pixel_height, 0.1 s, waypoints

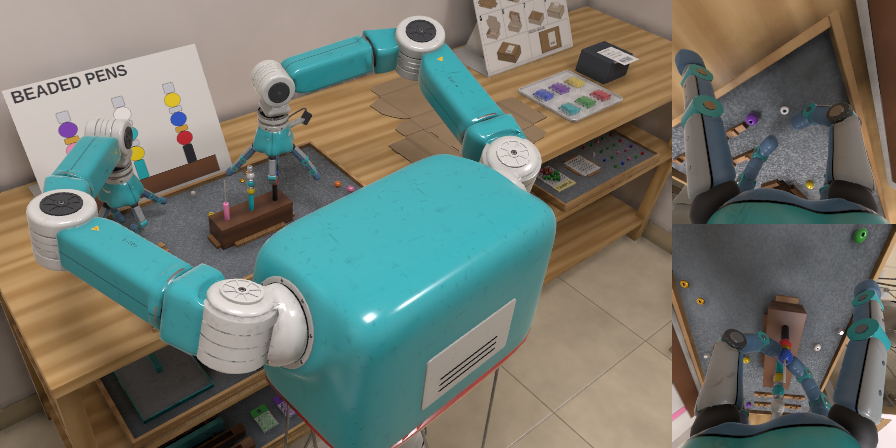R -83 801 1086, 1 100 1, 0 1 -100, 12, tips 0 -13 111, 87 0 116, 0 12 111, -91 0 113. L -372 879 1003, 1 100 1, -79 1 61, 23, tips 0 18 111, 93 0 111, 0 -18 111, -93 0 112. Base. Camera 930, 4 65 76, 100 -6 0

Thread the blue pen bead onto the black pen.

R274175130499500500496t500502499i500500500m500498498r500500500 L127228043500500500501t500502499i504500496m500500500r497500497 B500500500
